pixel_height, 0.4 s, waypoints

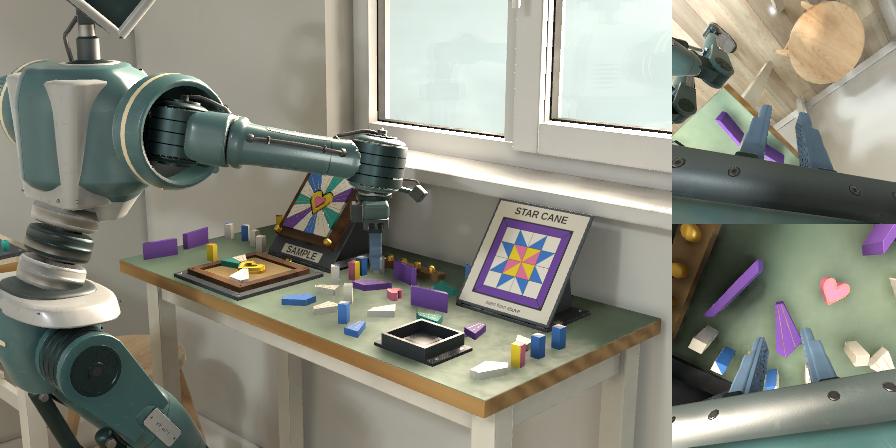R 67 517 1752, 0 100 -1, 1 -1 -100, 36. L -495 417 2097, 1 100 -1, 18 1 98, 28. Base. Camera 572, 0 25 97, 100 2 0

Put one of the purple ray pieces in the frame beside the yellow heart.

R374277019501501500500 L116176155500500500500 B500500500
